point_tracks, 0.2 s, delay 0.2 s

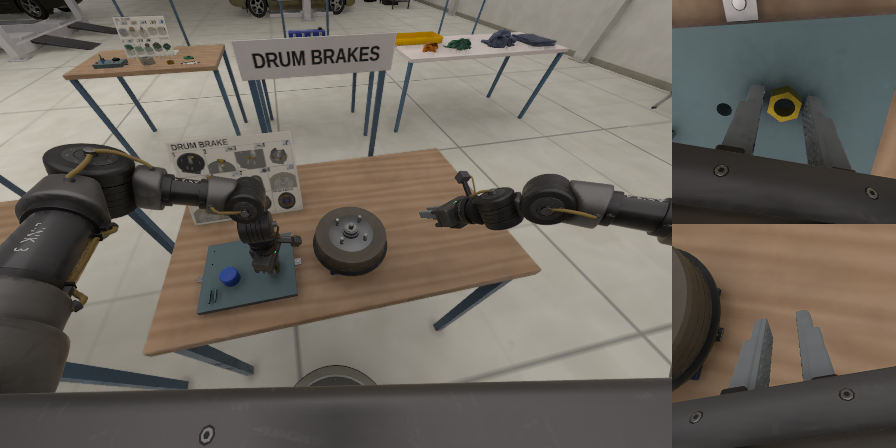R 278 -36 682, -37 -1 93, 85 -41 33, 22. L -190 138 697, 0 63 78, -8 78 -63, 33. Base. Head -1 51. Camera 644, 0 -63 -78
0: (461.7, 209.6, 0.570)
1: (421.5, 214.0, 0.675)
2: (431.3, 208.6, 0.689)
10: (264.7, 246.1, 0.604)
11: (271.8, 275.1, 0.681)
12: (276.2, 259.8, 0.714)
base: (0.000, 0.000, 0.000)
head: (-0.020, 0.891)

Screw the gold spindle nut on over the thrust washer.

0: (461.6, 209.6, 0.570)
1: (421.5, 214.0, 0.675)
2: (431.3, 208.6, 0.689)
10: (264.3, 245.1, 0.600)
11: (273.0, 269.5, 0.687)
12: (274.5, 263.6, 0.700)
